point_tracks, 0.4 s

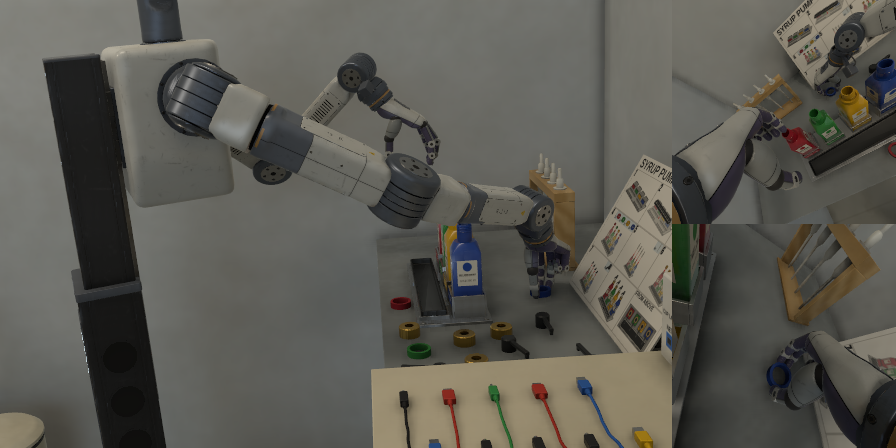R 418 129 1590, 9 96 26, 53 -26 80, 35, tips 16 20 124, 24 70 125, 6 70 125, -10 41 63, -21 39 56. L 164 -140 1697, 8 96 26, -100 6 7, 67, tips 15 -6 124, 20 -88 126, 4 -88 125, -13 -88 122, -28 -90 109. Base. Camera 587, -9 -96 -26
0: (538.5, 229.9, 1.559)
1: (535.3, 290.7, 1.568)
2: (543.9, 281.9, 1.612)
3: (0.016, 0.020, 0.124)
4: (0.024, 0.070, 0.125)
5: (0.006, 0.070, 0.125)
6: (-0.010, 0.041, 0.063)
7: (-0.021, 0.039, 0.056)
10: (407.0, 103.8, 1.666)
11: (390.0, 160.3, 1.700)
12: (430.1, 157.5, 1.695)
13: (0.015, -0.006, 0.124)
14: (0.020, -0.088, 0.126)
15: (0.004, -0.088, 0.125)
16: (-0.013, -0.088, 0.122)
17: (-0.028, -0.090, 0.109)
base: (0.000, 0.000, 0.000)

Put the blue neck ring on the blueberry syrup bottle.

0: (538.4, 226.2, 1.557)
1: (536.4, 285.9, 1.572)
2: (542.6, 279.6, 1.604)
3: (0.016, 0.034, 0.121)
4: (0.023, 0.064, 0.124)
5: (0.006, 0.063, 0.123)
6: (-0.010, 0.041, 0.060)
7: (-0.021, 0.040, 0.053)
10: (407.1, 103.8, 1.666)
11: (390.0, 160.3, 1.700)
12: (430.2, 157.5, 1.695)
13: (0.015, -0.005, 0.124)
14: (0.020, -0.089, 0.125)
16: (-0.013, -0.089, 0.122)
17: (-0.027, -0.090, 0.109)
